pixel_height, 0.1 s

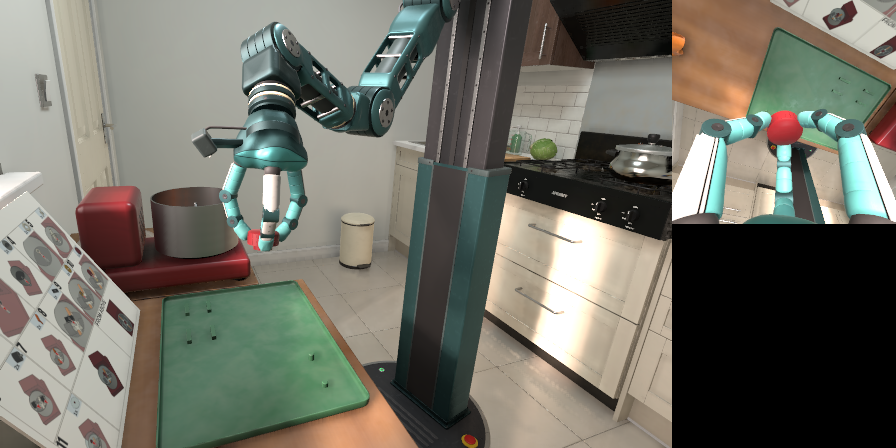R -89 181 502, -8 100 -2, -25 0 97, 36, tips 0 -26 152, 23 13 152, -23 13 152. Base. Camera 445, 1 31 95, 100 -4 0

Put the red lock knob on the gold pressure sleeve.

R255225266490465511485t500516493i481488490m520488490 B500500500
